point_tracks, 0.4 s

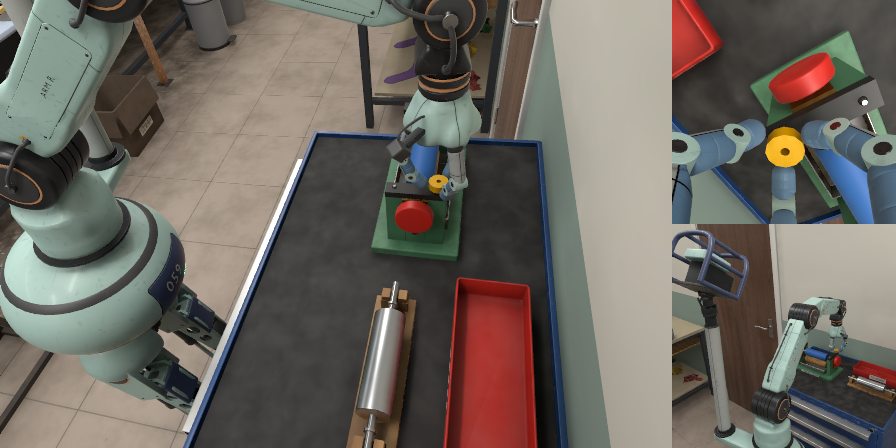R 146 -62 664, 12 67 73, -30 -68 67, 31, tips 0 -24 146, 19 12 146, -22 12 147. Base. Camera 1572, -12 -67 -74
0: (441.2, 108.1, 0.576)
1: (445.7, 191.0, 0.647)
2: (429.7, 168.8, 0.681)
3: (0.000, -0.024, 0.146)
4: (0.019, 0.012, 0.146)
5: (-0.022, 0.012, 0.147)
base: (0.000, 0.000, 0.000)

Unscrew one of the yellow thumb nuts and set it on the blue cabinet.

0: (441.9, 108.1, 0.575)
1: (427.8, 191.0, 0.651)
2: (446.8, 168.6, 0.676)
4: (0.021, 0.013, 0.146)
5: (-0.022, 0.013, 0.147)
